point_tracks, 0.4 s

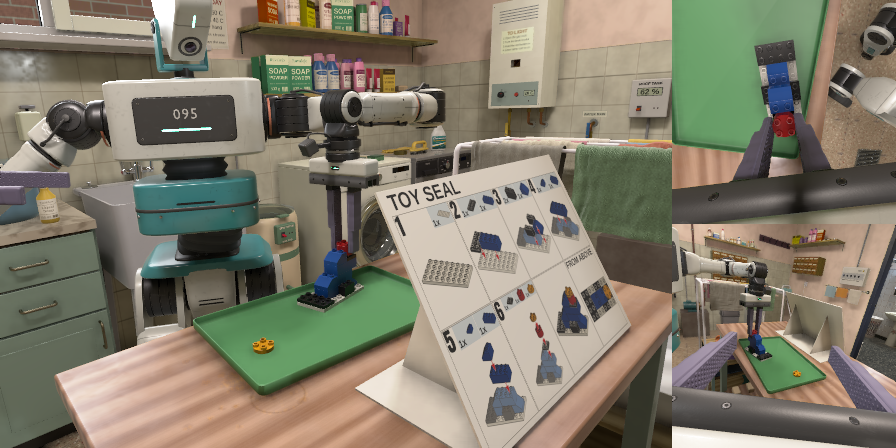R -439 -55 675, 99 0 13, 13 24 -96, 128. L 18 40 886, 3 97 25, -80 -13 59, 29. Base. Camera 358, -4 -97 -25
0: (-50.3, 185.3, 0.659)
1: (61.4, 178.6, 0.746)
2: (11.1, 195.4, 0.604)
10: (342.4, 182.3, 0.856)
11: (334.1, 241.4, 0.901)
12: (354.5, 245.3, 0.872)
base: (0.000, 0.000, 0.000)

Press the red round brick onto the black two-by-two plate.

0: (-50.3, 185.3, 0.659)
1: (61.5, 178.7, 0.746)
2: (11.2, 195.5, 0.604)
10: (342.9, 188.5, 0.861)
11: (340.1, 247.9, 0.899)
12: (349.0, 249.7, 0.886)
